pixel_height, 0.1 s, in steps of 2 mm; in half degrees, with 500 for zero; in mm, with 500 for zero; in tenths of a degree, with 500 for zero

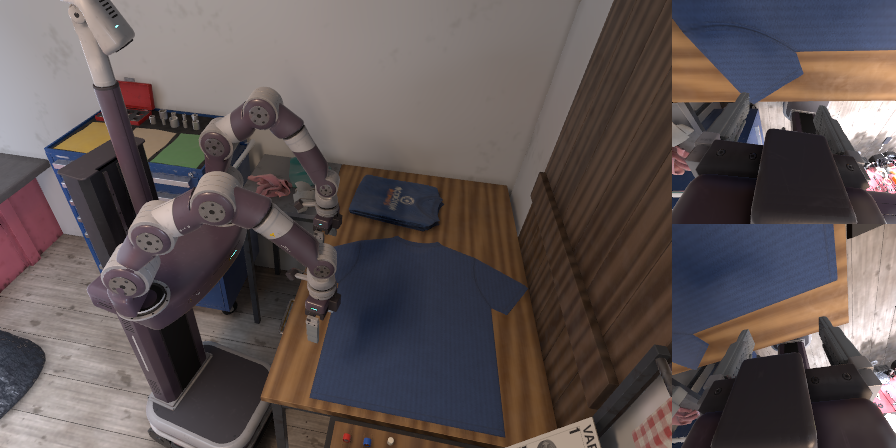R -10 908 698, 0 100 0, -35 0 -94, 94. L -3 910 1015, 0 100 0, -38 0 -92, 94. Base. Camera 1865, 2 64 77, 100 -3 0

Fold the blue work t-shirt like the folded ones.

R321324476500491500494 L325241475500507500496
